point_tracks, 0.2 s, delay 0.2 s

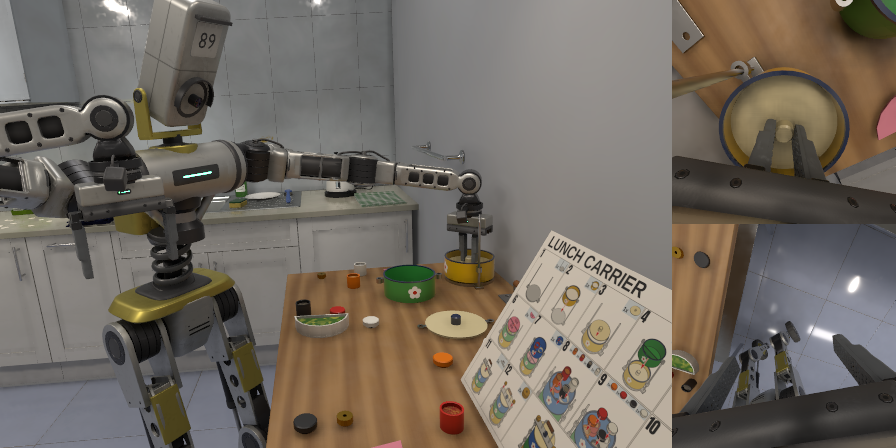R -306 54 715, 6 97 24, -81 18 -56, 110. L 365 91 1305, 6 97 24, -75 -11 65, 21. Base. Camera 481, -6 -97 -24
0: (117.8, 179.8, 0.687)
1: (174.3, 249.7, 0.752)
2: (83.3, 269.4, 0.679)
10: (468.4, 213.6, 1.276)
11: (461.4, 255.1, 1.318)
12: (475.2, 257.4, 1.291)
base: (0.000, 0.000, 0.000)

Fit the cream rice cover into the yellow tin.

0: (117.8, 179.7, 0.687)
1: (174.2, 249.6, 0.751)
2: (83.2, 269.2, 0.679)
10: (468.4, 217.6, 1.279)
11: (463.0, 259.2, 1.317)
12: (473.4, 261.0, 1.297)
